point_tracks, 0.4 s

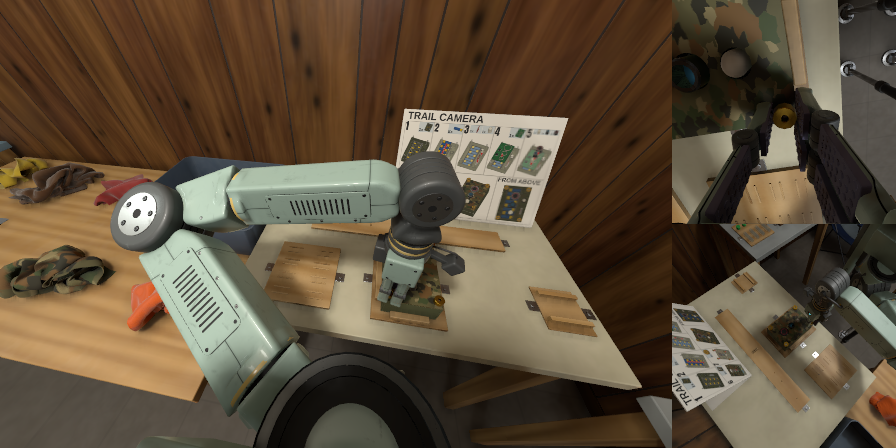R 110 131 442, 0 70 71, -35 67 -66, 18. Base. Camera 490, 0 -70 -71
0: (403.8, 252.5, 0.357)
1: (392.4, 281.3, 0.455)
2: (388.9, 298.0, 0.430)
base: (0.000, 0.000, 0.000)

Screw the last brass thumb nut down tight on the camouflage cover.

0: (403.9, 252.9, 0.356)
1: (397.8, 287.7, 0.445)
2: (382.5, 291.3, 0.439)
